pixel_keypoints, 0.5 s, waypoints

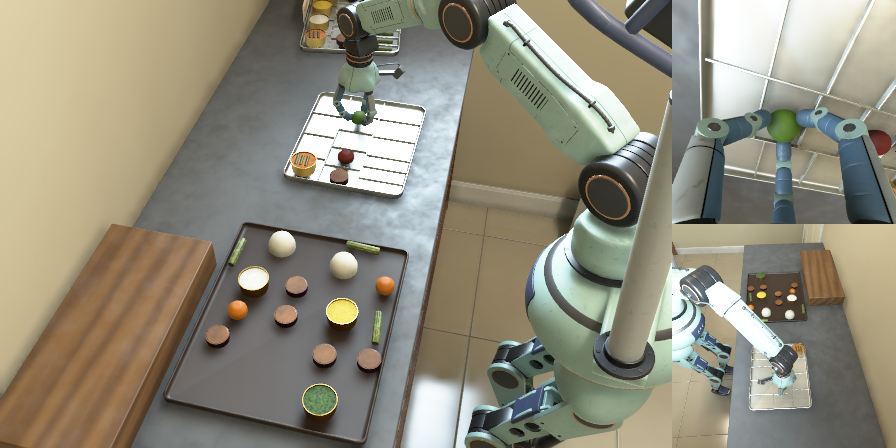R 55 -258 1656, 2 69 73, -47 65 -60, 32, tips 0 -24 146, 20 12 147, -21 12 146. Base. Camera 1067, -1 -68 -73

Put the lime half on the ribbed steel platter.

R522281505525338502518351508t500505498i495496497m506497498 B500500500
